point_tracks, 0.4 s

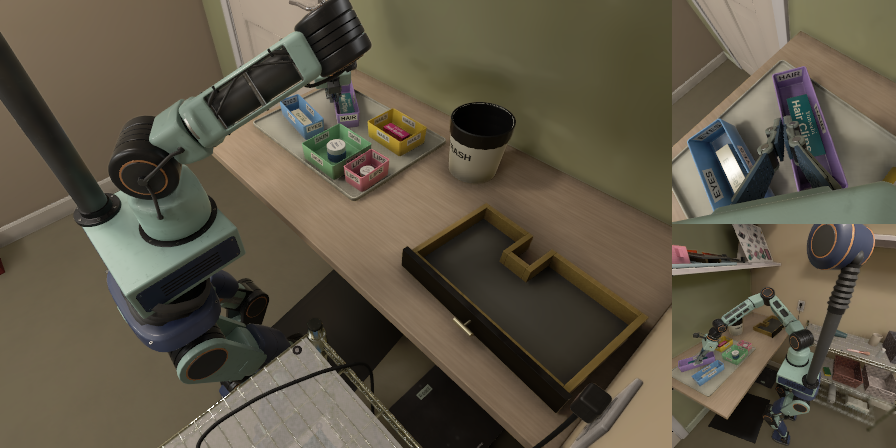R -7 -377 1240, 3 12 99, 99 -15 -2, 2. Base. Camera 712, -7 -68 -73
0: (331.0, 76.0, 1.121)
1: (329.1, 95.6, 1.240)
2: (336.5, 94.5, 1.240)
base: (0.000, 0.000, 0.000)

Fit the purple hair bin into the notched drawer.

0: (330.3, 68.2, 1.105)
1: (328.9, 88.8, 1.224)
2: (335.7, 87.7, 1.224)
